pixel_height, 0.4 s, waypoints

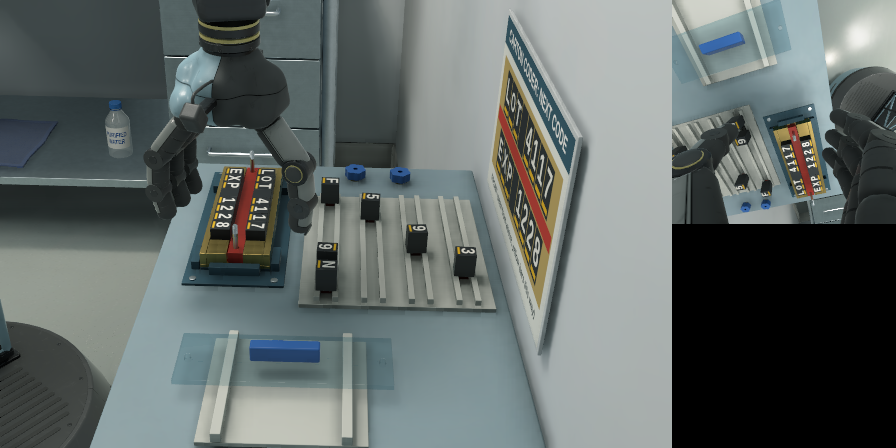R -100 453 793, -1 100 1, -94 -1 33, 119, tips 0 -75 177, 30 69 178, 0 68 178, -30 69 178. Base. Camera 572, 1 52 85, 100 -2 0

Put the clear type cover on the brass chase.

R244215119501532501473t500513500i500482500m500482500r500482500 B499500500
